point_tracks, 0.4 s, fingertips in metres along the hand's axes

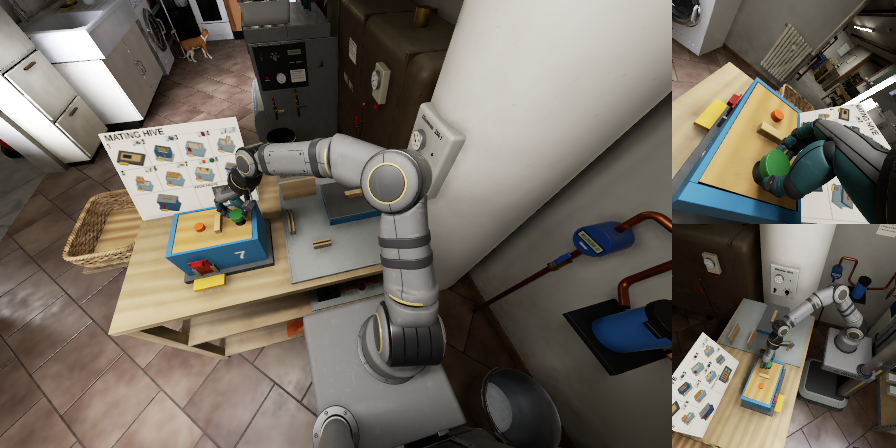R -281 -28 650, 0 58 82, -99 -9 6, 31, tips 13 16 105, 19 60 105, 3 60 105. Base. Camera 695, 0 -58 -82
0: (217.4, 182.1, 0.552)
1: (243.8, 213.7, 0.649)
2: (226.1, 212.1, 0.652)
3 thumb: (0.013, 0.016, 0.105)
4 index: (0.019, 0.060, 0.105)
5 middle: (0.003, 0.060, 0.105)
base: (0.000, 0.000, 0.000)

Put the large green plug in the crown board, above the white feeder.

0: (219.5, 185.0, 0.561)
1: (242.8, 215.8, 0.657)
2: (230.3, 214.7, 0.659)
3 thumb: (0.016, 0.045, 0.095)
4 index: (0.017, 0.042, 0.099)
5 middle: (0.004, 0.051, 0.102)
